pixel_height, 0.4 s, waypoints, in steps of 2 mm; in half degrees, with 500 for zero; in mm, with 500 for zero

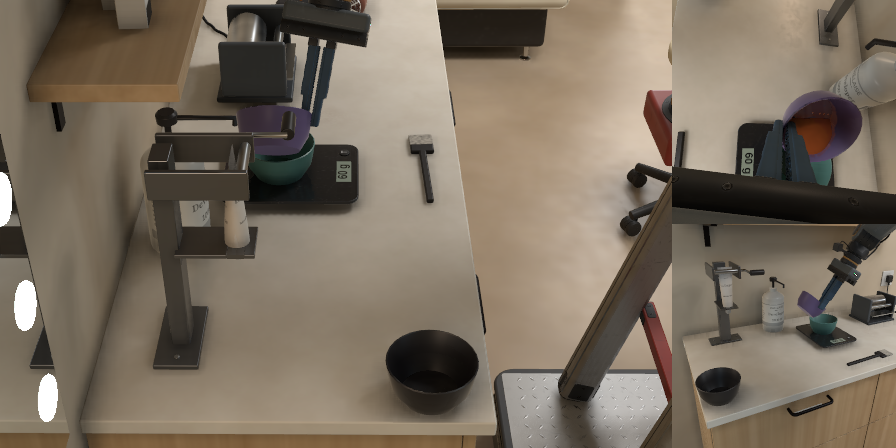R -47 819 1381, -18 87 -46, -98 -13 14, 5. Camera 1853, -1 59 80, 100 1 0

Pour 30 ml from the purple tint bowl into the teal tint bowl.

R309116515477501501495
